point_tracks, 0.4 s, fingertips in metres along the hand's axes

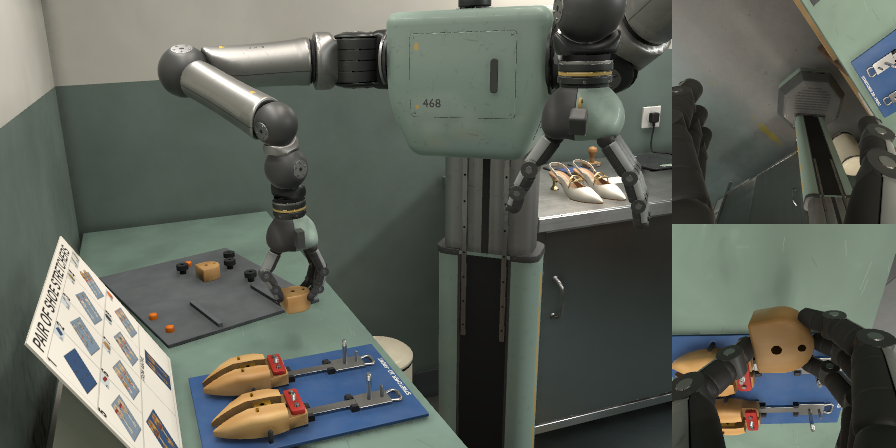R -74 124 1210, 5 95 29, 93 -16 33, 45, tips 0 -33 144, 23 21 146, 0 30 146, -23 21 146. L 296 -22 808, 4 96 29, -89 -9 45, 126, tips 0 76 145, 23 -74 147, 0 -74 147, -23 -74 147. Base. Camera 1429, -4 -96 -29
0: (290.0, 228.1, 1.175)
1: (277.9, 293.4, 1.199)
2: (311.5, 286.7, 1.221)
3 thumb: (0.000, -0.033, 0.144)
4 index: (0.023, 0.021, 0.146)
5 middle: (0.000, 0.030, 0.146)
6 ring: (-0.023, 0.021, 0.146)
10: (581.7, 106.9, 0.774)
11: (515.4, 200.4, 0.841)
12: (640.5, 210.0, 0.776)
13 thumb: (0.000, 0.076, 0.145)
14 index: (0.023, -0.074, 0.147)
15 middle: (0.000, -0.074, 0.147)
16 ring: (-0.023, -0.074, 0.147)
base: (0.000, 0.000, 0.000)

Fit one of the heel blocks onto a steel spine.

0: (328.3, 235.8, 1.111)
1: (318.9, 303.6, 1.139)
2: (346.6, 298.4, 1.153)
3 thumb: (0.000, -0.006, 0.135)
4 index: (0.023, 0.005, 0.141)
5 middle: (0.000, 0.016, 0.143)
6 ring: (-0.023, 0.007, 0.142)
10: (582.9, 107.1, 0.773)
11: (516.3, 200.6, 0.840)
12: (641.5, 210.4, 0.775)
